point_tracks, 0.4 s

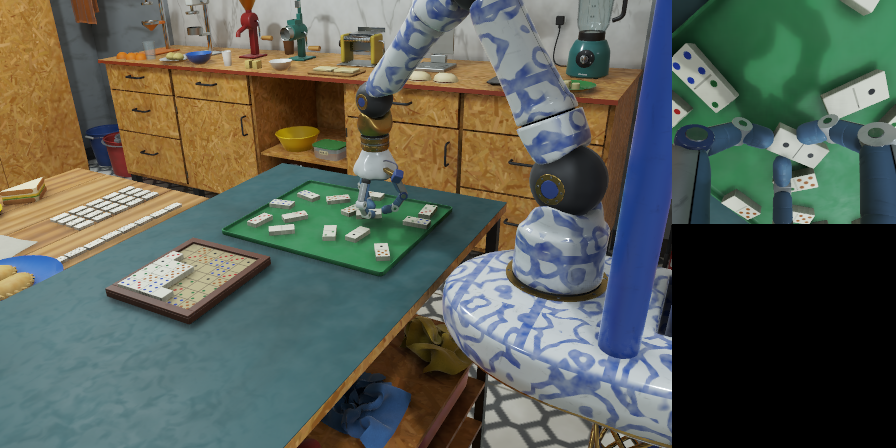R 87 -23 1272, 4 90 43, -100 1 8, 27, tips 0 -19 131, 20 9 132, -20 9 132. Base. Camera 546, -5 -91 -42
0: (374.3, 160.3, 1.220)
1: (385.9, 212.5, 1.270)
2: (364.5, 212.7, 1.274)
3: (0.000, -0.019, 0.131)
4: (0.020, 0.009, 0.132)
5: (-0.020, 0.009, 0.132)
base: (0.000, 0.000, 0.000)

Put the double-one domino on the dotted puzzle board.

0: (343.2, 155.3, 1.185)
1: (351.8, 210.4, 1.229)
2: (336.9, 209.9, 1.234)
4: (0.016, 0.009, 0.131)
5: (-0.015, 0.009, 0.130)
